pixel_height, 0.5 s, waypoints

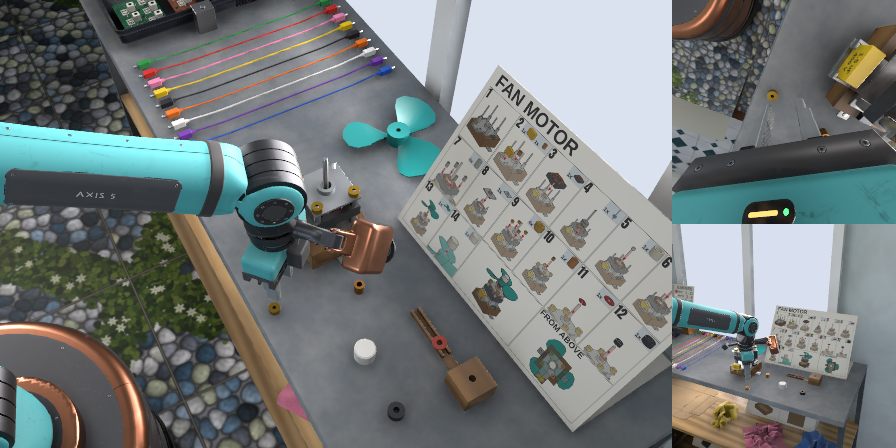R -82 862 519, 0 100 0, 36 0 93, 32. Camera 926, 0 81 58, 100 0 0

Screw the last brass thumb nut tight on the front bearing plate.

R272299035500461500500
